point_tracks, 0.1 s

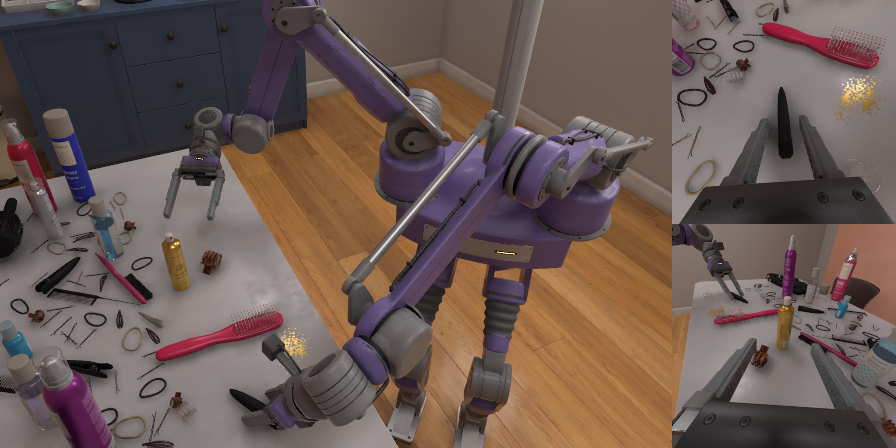R -306 -23 1102, -7 85 -53, -100 -5 6, 80. L -120 291 841, -52 37 77, 58 -50 64, 44. Camera 767, 0 -79 -62
0: (200.3, 166.4, 1.165)
1: (211.9, 212.9, 1.099)
2: (164.9, 210.7, 1.105)
10: (294.5, 397.1, 0.749)
11: (273.1, 391.5, 0.861)
12: (245.9, 420.7, 0.821)

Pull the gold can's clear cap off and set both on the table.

10: (297.5, 393.8, 0.737)
11: (275.3, 388.5, 0.850)
12: (247.8, 418.0, 0.809)
